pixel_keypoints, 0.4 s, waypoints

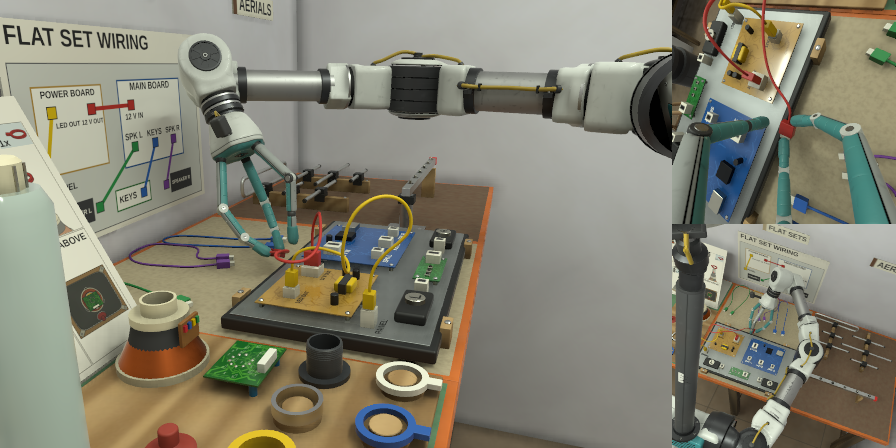R -88 29 788, 38 92 -7, -78 36 52, 31, tips 0 -29 199, 21 5 201, -13 8 202. Base. Camera 1042, 1 -96 -29

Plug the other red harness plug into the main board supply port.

R410413498449518503432530493t500500500i490504497m505497500 B501500500
